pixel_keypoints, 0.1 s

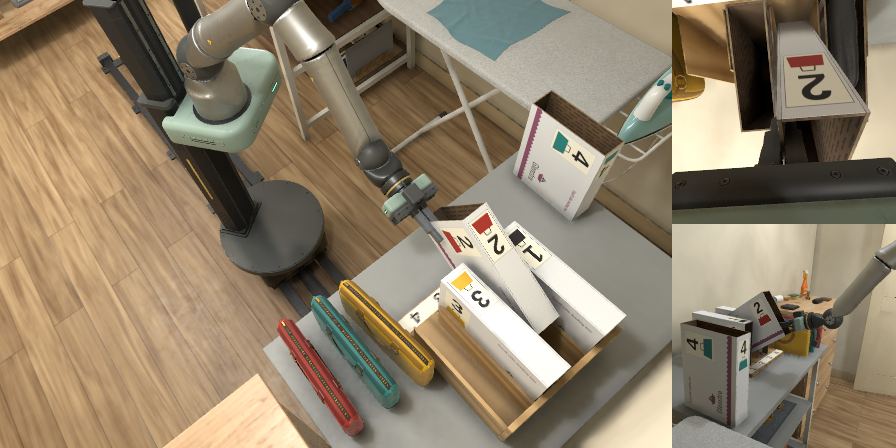R 213 23 1058, 61 77 -19, 79 -58 20, 3. Base. Camera 1142, -13 -49 -86

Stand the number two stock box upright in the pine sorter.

R565463530595534537605522538 B500500500
